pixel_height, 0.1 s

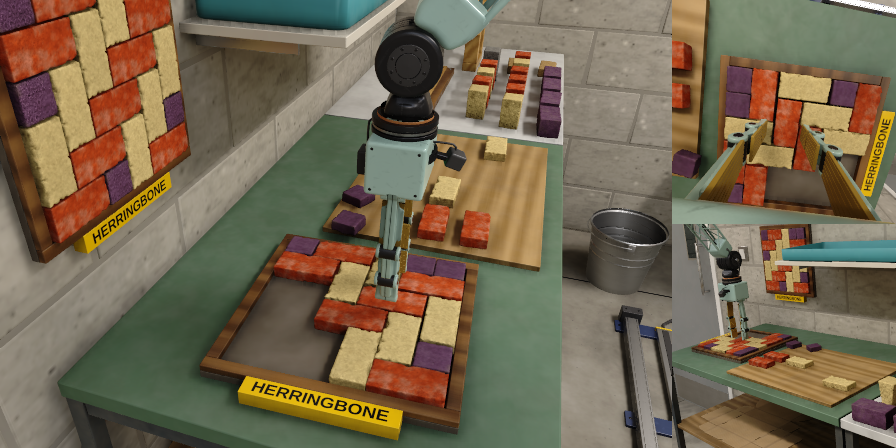R 93 539 742, -1 100 0, -28 0 -96, 66. Base. Camera 622, 0 52 85, 100 -1 0

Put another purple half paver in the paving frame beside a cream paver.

R384244108501504505501 B500500500
